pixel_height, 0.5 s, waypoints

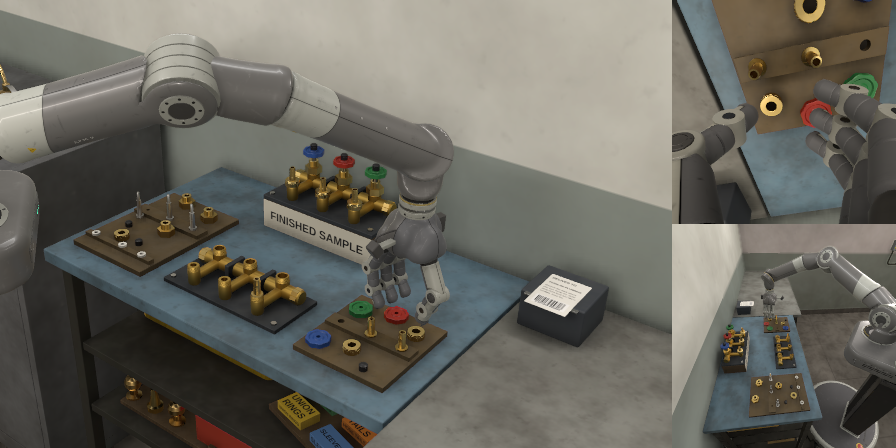R 140 835 1268, -3 100 2, -63 -3 78, 52, tips 0 -39 175, 30 37 178, 0 37 178, -30 37 178. Base. Camera 917, 1 48 88, 100 -2 0

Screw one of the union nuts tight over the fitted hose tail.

R417314059498502497501t500500500i500500500m500501500r500500500 B500500500
